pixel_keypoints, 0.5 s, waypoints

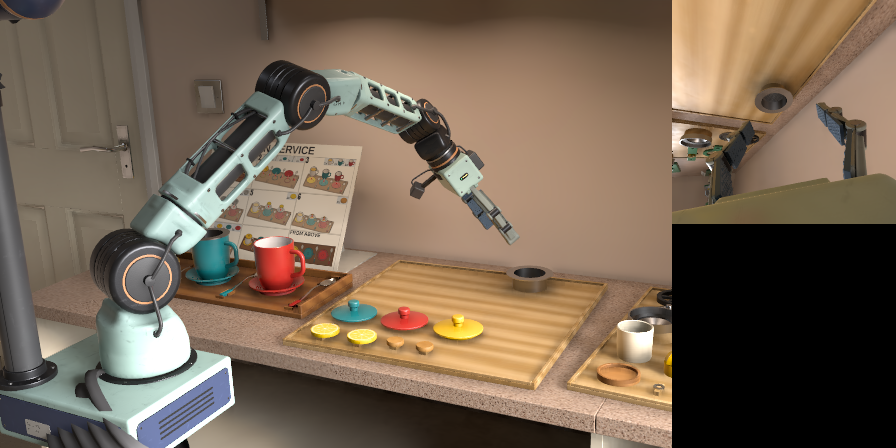R 323 9 1701, 61 72 32, -21 -25 95, 107. Base. Camera 1411, -6 -96 -27

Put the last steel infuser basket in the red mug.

R655463497702541498675516498 B500500500
